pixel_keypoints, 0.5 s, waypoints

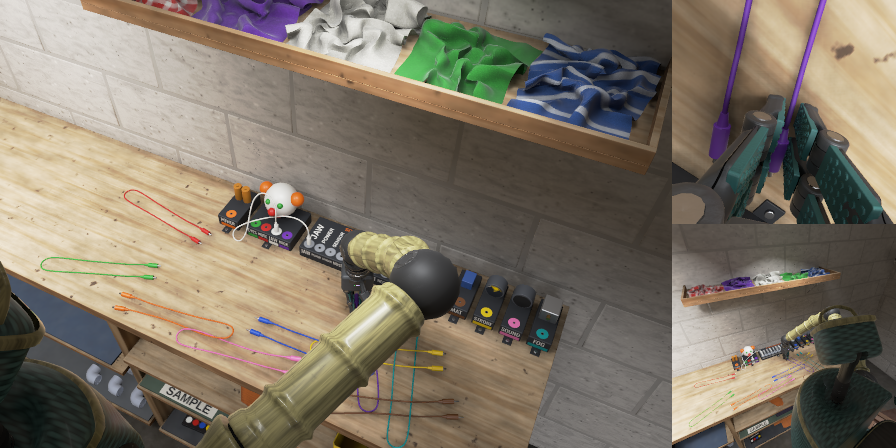R 55 210 1674, 1 66 75, -100 -1 2, 11. Camera 2249, 0 -66 -75

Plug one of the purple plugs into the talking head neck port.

R532531389526564406519560405
